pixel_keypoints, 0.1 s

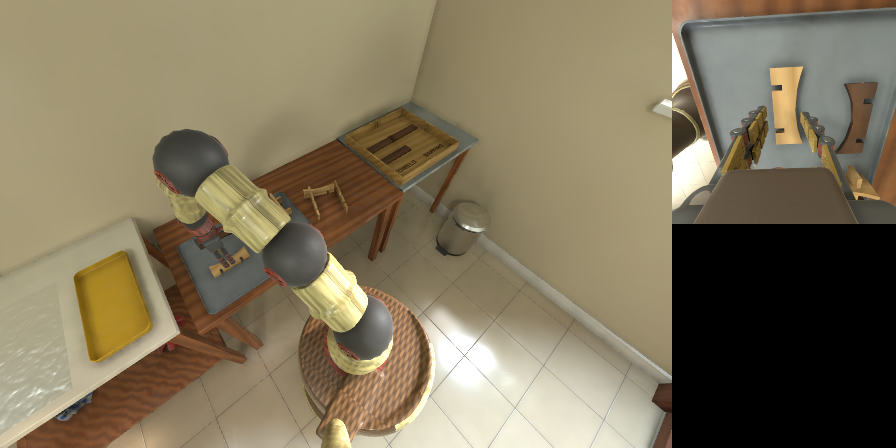R -448 131 990, -1 56 83, -61 -65 44, 55. Base. Camera 964, 1 -57 -82

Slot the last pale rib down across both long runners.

R379529518395560517387540516 B500500500
